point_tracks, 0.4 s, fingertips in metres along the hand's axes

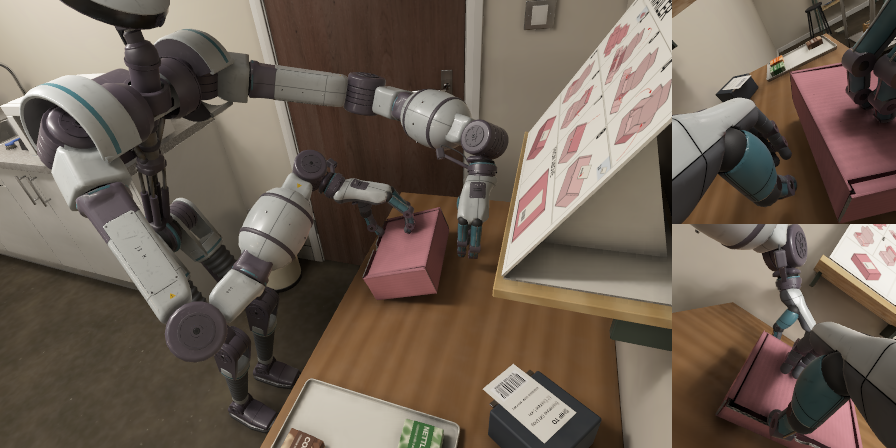R 141 7 1062, 48 77 42, 80 -20 -57, 60, tips 21 22 153, 29 100 154, 6 104 154. L 313 50 1013, 7 83 56, 23 -56 80, 24, tips 21 -36 153, 30 -81 155, 6 -80 154. Base. Camera 1576, -16 -80 -58
0: (369.6, 187.6, 1.012)
1: (377.4, 228.7, 1.084)
2: (404.9, 222.7, 1.039)
3 thumb: (0.021, 0.022, 0.153)
4 index: (0.029, 0.100, 0.154)
5 middle: (0.006, 0.104, 0.154)
10: (470.3, 201.4, 0.946)
11: (464.6, 238.5, 1.030)
12: (464.9, 249.5, 0.995)
13 thumb: (0.021, -0.036, 0.153)
14 index: (0.030, -0.081, 0.155)
15 middle: (0.006, -0.080, 0.154)
base: (0.000, 0.000, 0.000)

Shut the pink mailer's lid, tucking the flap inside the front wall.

0: (372.4, 196.0, 1.027)
1: (378.5, 236.5, 1.100)
2: (407.2, 230.7, 1.054)
3 thumb: (0.022, 0.017, 0.153)
4 index: (0.029, 0.098, 0.154)
5 middle: (0.006, 0.103, 0.154)
10: (472.0, 201.6, 0.945)
11: (466.1, 238.7, 1.030)
12: (466.4, 249.7, 0.994)
14 index: (0.030, -0.080, 0.155)
